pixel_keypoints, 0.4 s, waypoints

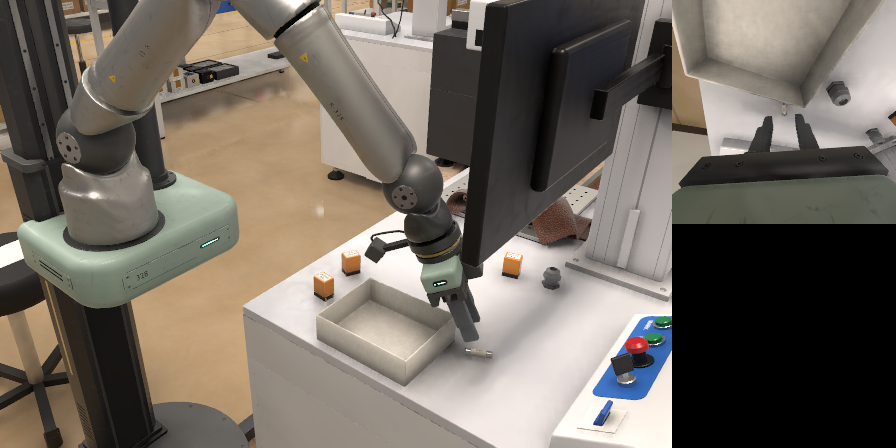R 187 139 861, 40 85 35, 24 -46 85, 32. Camera 588, -1 -88 -48

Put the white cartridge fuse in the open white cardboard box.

R613578517641699516642663515
